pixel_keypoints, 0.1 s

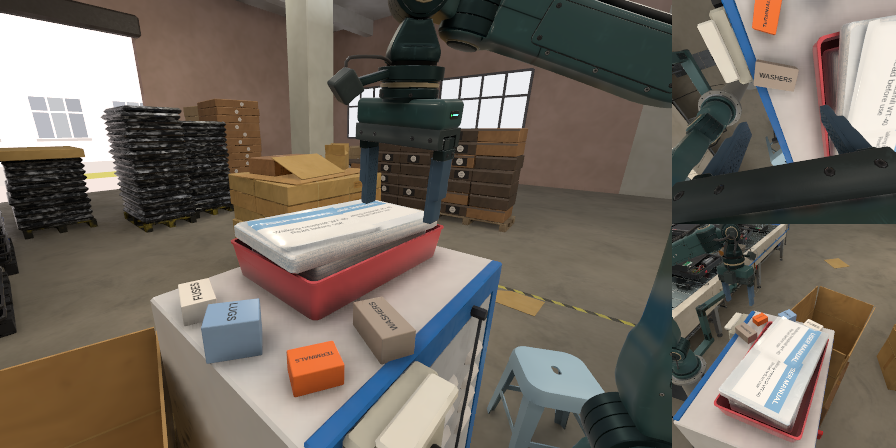R 78 -28 382, -1 92 40, -70 -29 65, 84. Camera 1412, 0 -96 -29

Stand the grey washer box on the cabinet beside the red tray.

R569331515590502470536466518
